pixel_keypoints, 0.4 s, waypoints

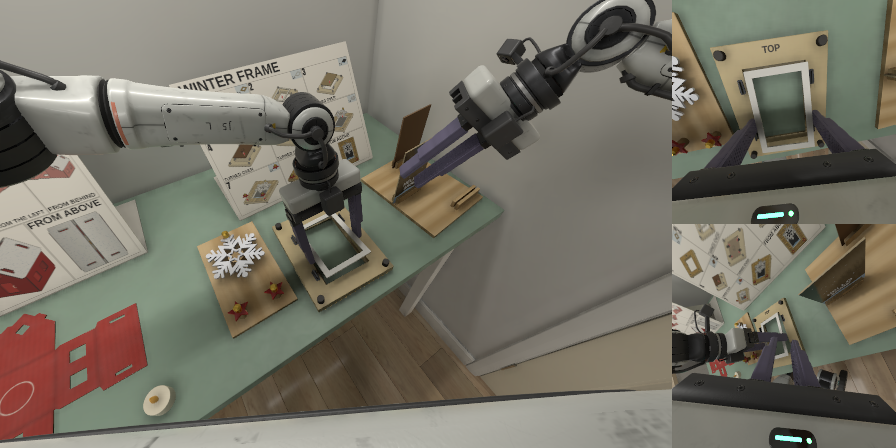R 138 -87 449, -58 44 68, 81 40 43, 26. L -5 40 526, 13 68 72, 85 -45 27, 102. Base. Head -4 52. Camera 1284, 0 -62 -79

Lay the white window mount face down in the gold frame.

R642354500 L484466518517511513470549517 B500500500 E499500
